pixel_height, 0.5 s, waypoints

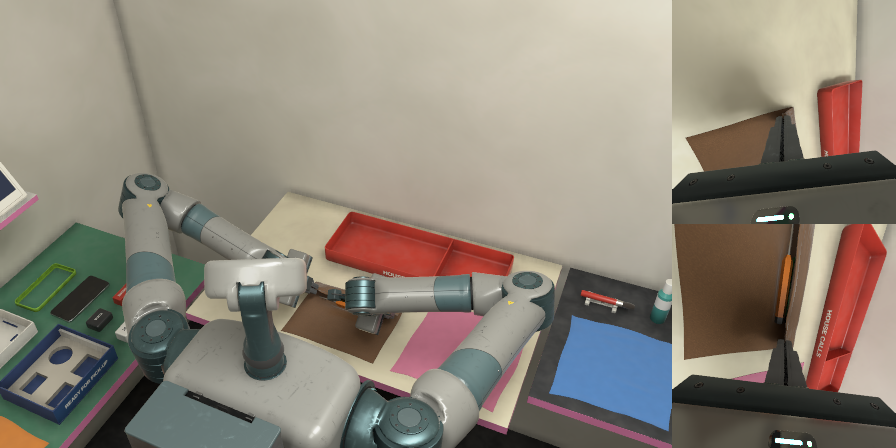R 77 1290 1178, 26 80 54, 35 -60 72, 2. L -117 1292 1272, 26 80 54, 35 -60 72, 3. Base. Camera 1329, -3 65 76, 100 4 0

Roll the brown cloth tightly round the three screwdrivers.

R388316031504500497512 L310290031505500498511 B500500500
